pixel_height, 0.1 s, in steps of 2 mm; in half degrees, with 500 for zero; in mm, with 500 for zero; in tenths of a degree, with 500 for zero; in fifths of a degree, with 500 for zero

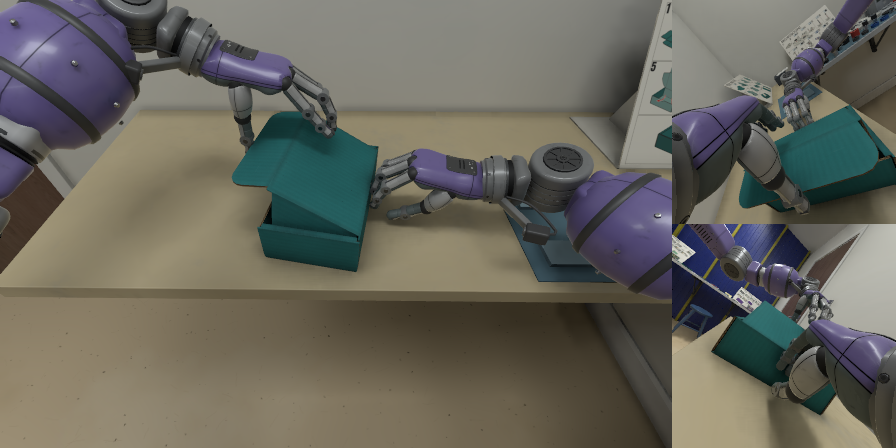R 77 347 359, -64 75 14, -74 -66 16, 19, tips 15 29 124, 21 64 126, 4 62 124, -12 65 121. L -65 254 402, 31 95 -1, -95 31 2, 96, tips 14 16 121, 21 -103 125, 4 -106 126, -13 -107 122. Base. Head 0 47. Camera 1143, 0 73 68, 100 0 0

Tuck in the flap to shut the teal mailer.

R385206398500500500501t501500500i500500500m500503501r500501500 L298141442500500495500t501495502i500497499m500500500r500500500 B500500500
